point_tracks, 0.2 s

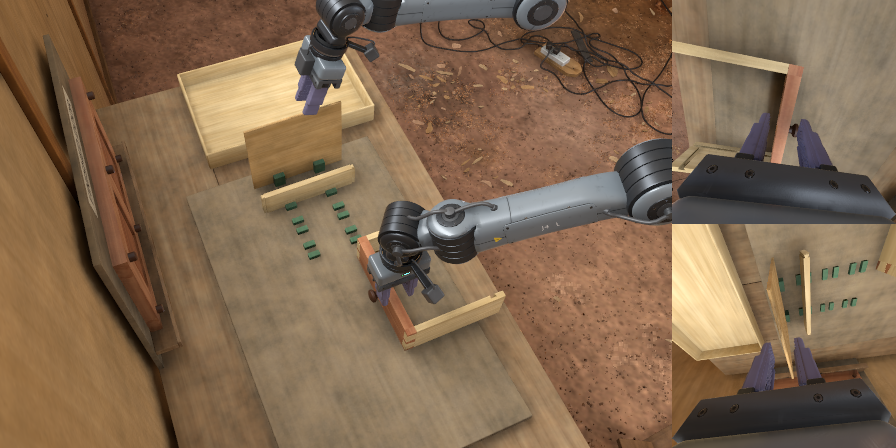R -56 -237 1288, -31 62 72, 39 77 -50, 30. L 107 121 1194, 1 55 84, -92 33 -20, 40. Base. Camera 1180, -1 -55 -84
0: (324.6, 50.7, 1.201)
1: (301.6, 92.1, 1.300)
2: (311.0, 109.6, 1.275)
10: (398.9, 256.8, 1.094)
11: (379.3, 296.3, 1.188)
12: (409.3, 284.6, 1.200)
base: (0.000, 0.000, 0.000)

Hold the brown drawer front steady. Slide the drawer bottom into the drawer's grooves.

0: (324.7, 50.5, 1.200)
1: (301.7, 91.9, 1.299)
2: (311.1, 109.4, 1.274)
10: (399.0, 256.6, 1.093)
11: (379.4, 296.2, 1.188)
12: (409.4, 284.5, 1.200)
